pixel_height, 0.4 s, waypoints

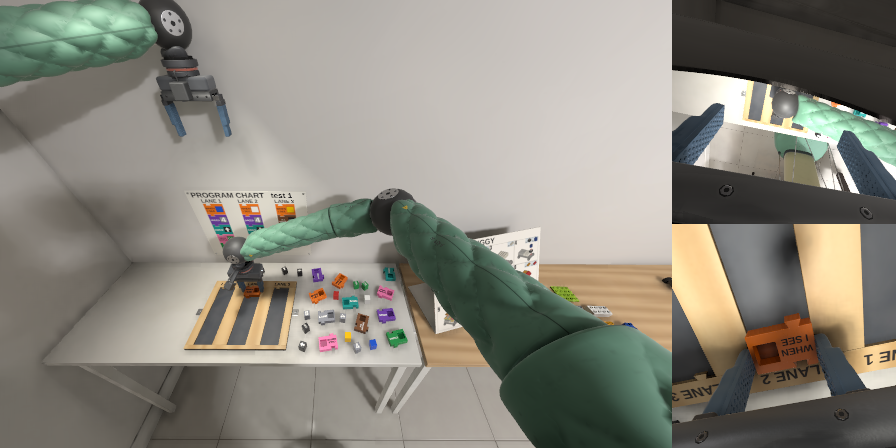R -314 732 505, 0 100 0, -100 0 0, 57. L -342 183 606, 0 100 0, 100 0 0, 110. Camera 759, 0 63 77, 100 0 0

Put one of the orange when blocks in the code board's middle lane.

R252287027500500500513 L203130575
